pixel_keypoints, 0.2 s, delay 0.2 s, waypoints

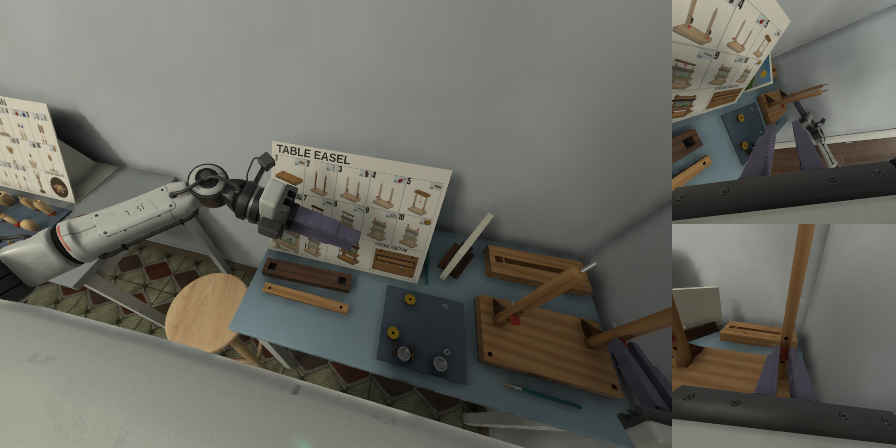R 548 237 483, 25 -56 79, 97 20 -16, 14. L 25 29 472, 92 36 14, 28 -38 -88, 30. Base. Head 14 53. Camera 1353, 0 -61 -80

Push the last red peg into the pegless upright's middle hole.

R834791505777678504793685506 L451487500 B500500500 E499500
